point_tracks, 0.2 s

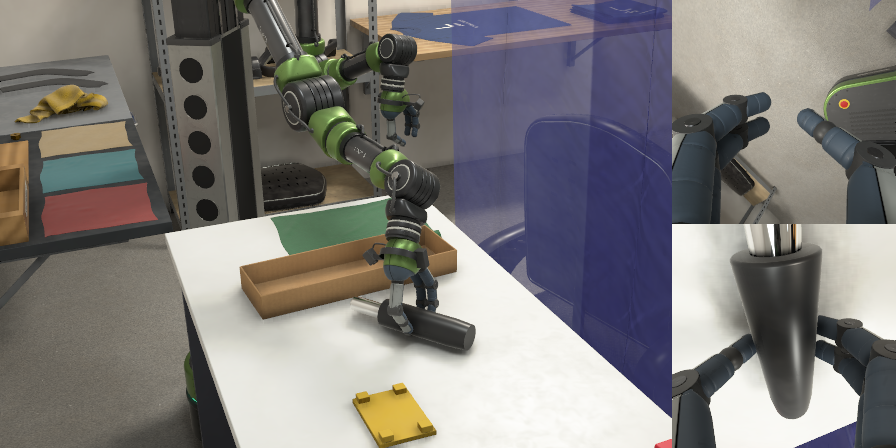R 140 166 1519, 21 93 30, 56 -36 74, 43, tips 0 -29 144, 12 31 146, -12 31 146. L 182 -229 2254, 32 69 66, -57 69 -45, 22, tips 0 20 145, 12 -19 147, -12 -19 147. Base. Camera 1604, -5 -91 -42
0: (401.9, 254.9, 1.484)
1: (405.8, 326.0, 1.496)
2: (423.5, 310.0, 1.543)
3: (0.000, -0.029, 0.144)
4: (0.012, 0.031, 0.146)
5: (-0.012, 0.031, 0.146)
10: (392.5, 99.1, 2.176)
11: (400.8, 140.2, 2.245)
12: (409.4, 129.8, 2.264)
13: (0.000, 0.020, 0.145)
14: (0.012, -0.019, 0.147)
15: (-0.012, -0.019, 0.147)
base: (0.000, 0.000, 0.000)

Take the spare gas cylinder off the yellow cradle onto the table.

0: (401.9, 244.5, 1.477)
1: (408.0, 314.2, 1.494)
2: (421.7, 302.1, 1.530)
3: (0.000, -0.007, 0.137)
4: (0.012, 0.011, 0.141)
5: (-0.012, 0.012, 0.141)
10: (392.5, 99.0, 2.176)
11: (400.7, 140.2, 2.245)
12: (409.4, 129.7, 2.264)
13: (0.000, 0.020, 0.146)
14: (0.012, -0.019, 0.146)
15: (-0.012, -0.019, 0.146)
